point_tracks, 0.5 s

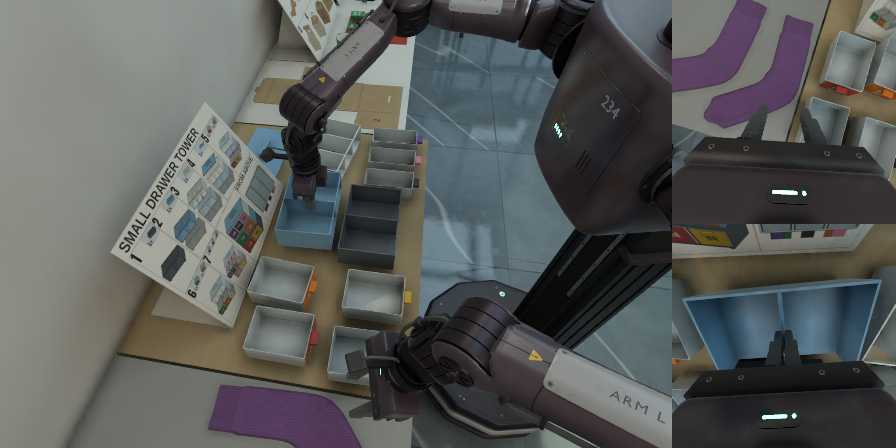R -62 -52 978, 4 61 79, 13 -79 60, 2. L 33 267 629, -47 56 69, -5 -79 61, 47. Base. Camera 812, -4 -61 -79
0: (304.9, 166.6, 0.883)
1: (308.9, 205.4, 0.971)
2: (310.4, 198.6, 0.985)
10: (399.9, 368.8, 0.547)
11: (354.0, 370.3, 0.649)
12: (357.6, 415.2, 0.609)
base: (0.000, 0.000, 0.000)

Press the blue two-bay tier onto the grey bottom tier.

0: (321.9, 144.1, 0.801)
1: (324.2, 188.2, 0.890)
2: (325.8, 181.7, 0.902)
10: (400.6, 368.9, 0.546)
11: (354.4, 370.4, 0.649)
12: (358.2, 415.3, 0.608)
